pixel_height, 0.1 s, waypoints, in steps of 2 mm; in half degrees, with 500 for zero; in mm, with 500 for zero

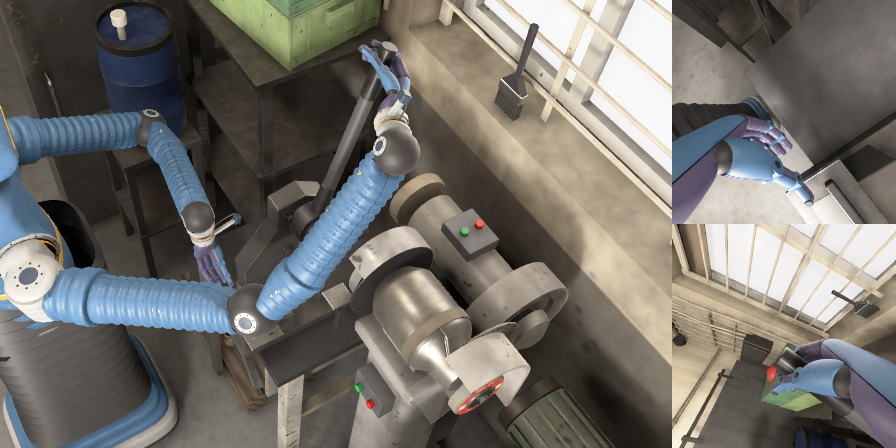R 118 998 1171, -63 -28 72, 68 26 69, 3, tips 14 49 143, 22 76 141, 5 59 141, -11 67 137. L -195 1860 1172, 46 67 -59, 41 -74 -53, 62, tips 15 -3 144, 23 -80 142, 6 -80 142, -10 -80 137. Camera 2801, 5 80 60, 100 -6 0

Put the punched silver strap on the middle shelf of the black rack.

R372057899499504499502t501499500i500500501m500500501r500502500 L232292466499500499499t500500500i500501500r500501500
